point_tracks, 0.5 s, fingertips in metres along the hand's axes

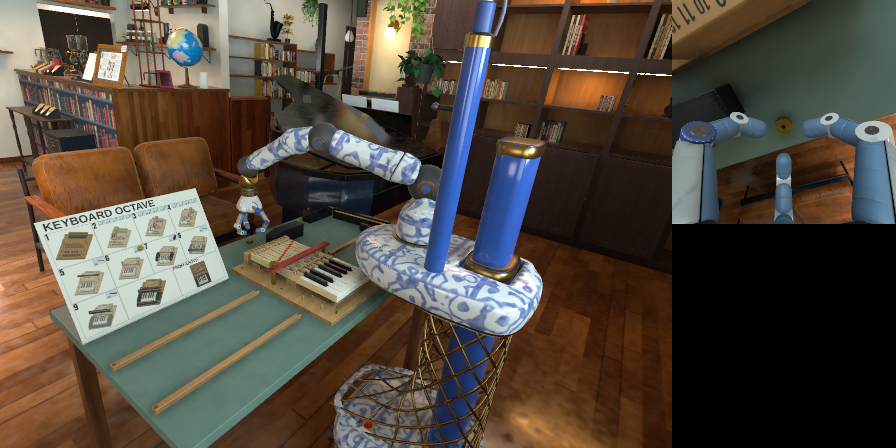R -322 30 1423, -6 92 39, -100 -6 -3, 42, tips 0 -29 133, 25 15 132, -25 14 133. Base. Camera 650, 8 -92 -38
0: (248.3, 200.9, 1.377)
1: (257.4, 231.5, 1.424)
2: (240.8, 230.5, 1.422)
3 thumb: (0.000, -0.029, 0.133)
4 index: (0.025, 0.015, 0.132)
5 middle: (-0.025, 0.014, 0.133)
base: (0.000, 0.000, 0.000)

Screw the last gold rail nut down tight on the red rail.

0: (247.7, 201.0, 1.384)
1: (256.5, 231.2, 1.434)
2: (239.8, 230.6, 1.428)
3 thumb: (0.000, -0.029, 0.132)
4 index: (0.026, 0.015, 0.132)
